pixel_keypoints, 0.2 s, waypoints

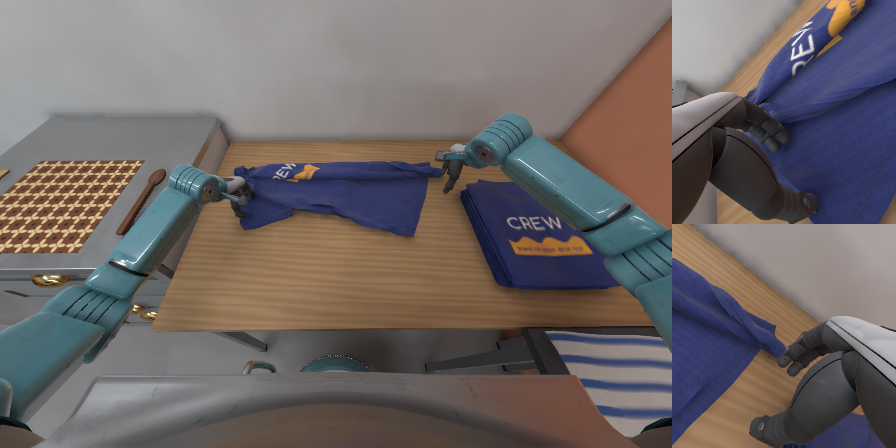R 306 -124 619, 1 57 82, 26 -79 55, 61, tips 15 9 124, 21 85 126, 4 84 126. L -279 -56 685, 0 57 82, 0 82 -57, 60, tips 15 -9 124, 21 -84 125, 4 -84 125. Base. Head 0 55. Camera 1353, 0 -57 -82

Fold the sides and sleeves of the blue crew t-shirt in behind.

R629376500609449496609415504t500500500i500500500m500501500 L395429504407488504413458503i500500500m500500500
